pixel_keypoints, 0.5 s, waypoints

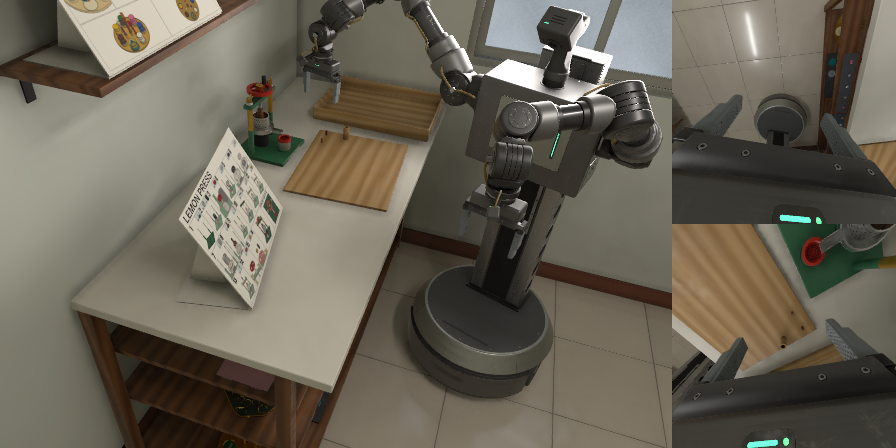R -50 -435 1808, -5 78 62, -80 -41 45, 110. L 340 37 1218, -5 78 62, -79 -41 46, 110. Base. Camera 1001, 5 -78 -62

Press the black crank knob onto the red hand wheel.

done
